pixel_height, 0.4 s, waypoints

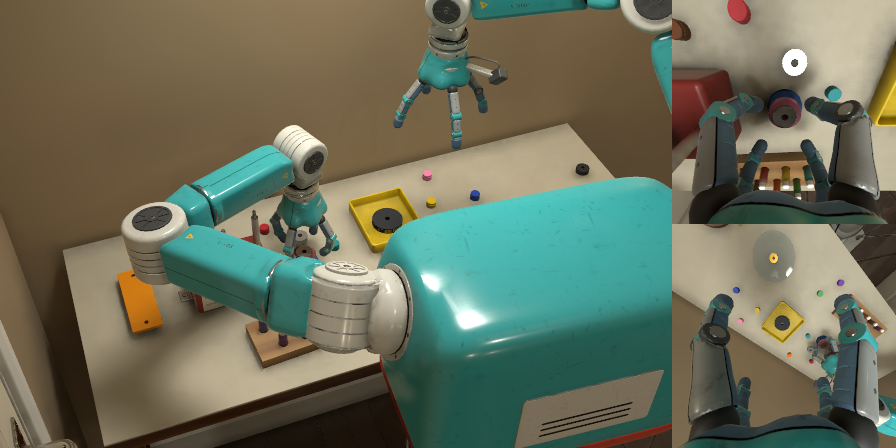R 168 925 1167, 0 100 0, -97 0 -26, 126, tips 0 -73 123, 72 0 123, 0 72 123, -72 0 123. L -62 1173 1113, 0 100 0, 42 0 91, 62, tips 0 38 123, 38 0 123, 0 -38 123, -38 0 123. Base. Camera 1230, 0 71 70, 100 0 0

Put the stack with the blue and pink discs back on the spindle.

R440113306 L303256020501500499499t500500500i500500500m500500500r500500500 B500500500
